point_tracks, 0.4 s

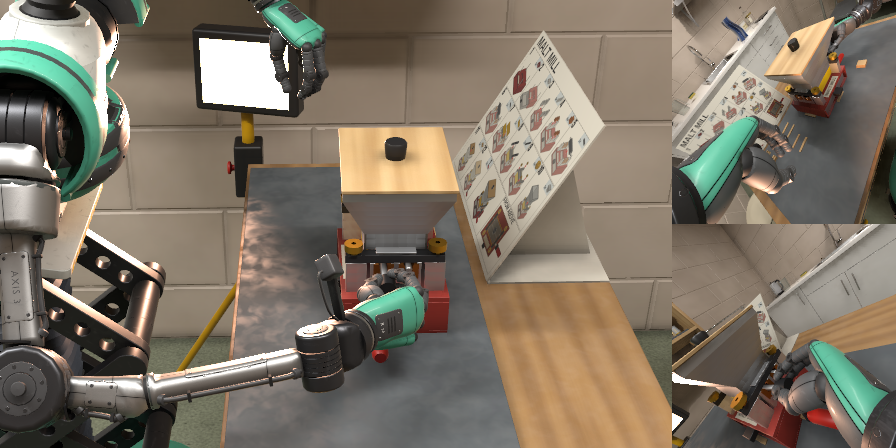R 69 77 1378, -8 -28 96, 99 -8 6, 8, tips 18 35 123, 24 55 124, 3 61 125, -10 43 56, -22 42 51. L -65 -221 1674, -1 88 48, -84 -27 47, 20, tips 15 -29 124, 23 -65 125, 6 -64 125, -10 -41 66, -21 -39 59. Base. Camera 858, 0 -87 -49
0: (399.1, 313.5, 1.263)
1: (376.0, 281.8, 1.377)
2: (397.1, 280.0, 1.379)
3: (0.018, 0.035, 0.123)
4: (0.024, 0.055, 0.124)
5: (0.003, 0.061, 0.125)
6: (-0.010, 0.043, 0.056)
7: (-0.022, 0.042, 0.051)
10: (294.3, 14.8, 1.616)
11: (284.8, 84.3, 1.683)
12: (305.2, 89.4, 1.664)
13: (0.015, -0.029, 0.124)
14: (0.023, -0.065, 0.125)
15: (0.006, -0.064, 0.125)
16: (-0.010, -0.041, 0.066)
17: (-0.021, -0.039, 0.059)
base: (0.000, 0.000, 0.000)

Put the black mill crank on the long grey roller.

0: (401.6, 314.4, 1.263)
1: (378.5, 280.3, 1.376)
2: (393.2, 277.6, 1.377)
3: (0.013, 0.058, 0.113)
4: (0.023, 0.050, 0.123)
5: (0.005, 0.040, 0.113)
6: (-0.010, 0.044, 0.055)
7: (-0.021, 0.041, 0.052)
10: (294.4, 14.8, 1.616)
11: (284.9, 84.2, 1.683)
12: (305.3, 89.4, 1.664)
16: (-0.010, -0.041, 0.065)
